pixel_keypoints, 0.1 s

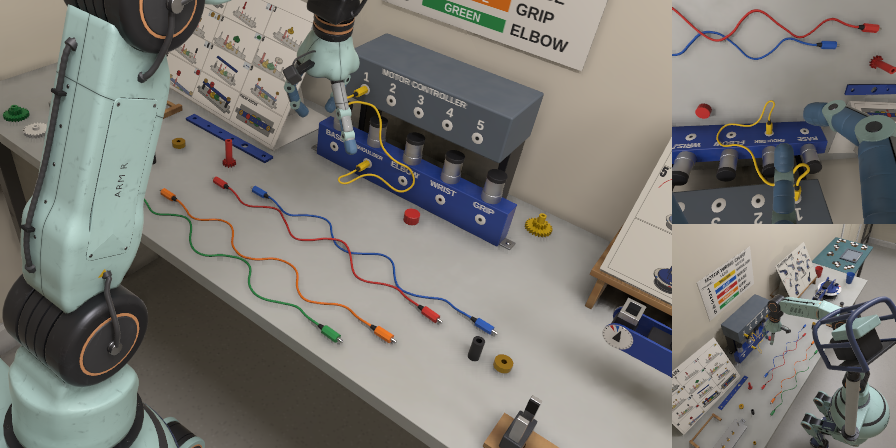R -26 -185 1022, -14 66 74, -39 -72 57, 98, tips 0 -117 122, 23 14 146, -23 13 146. Base. Camera 729, 8 -77 -64

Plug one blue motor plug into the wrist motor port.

R478233516486356520448298505t500501500i500500500m500499500 B500500500
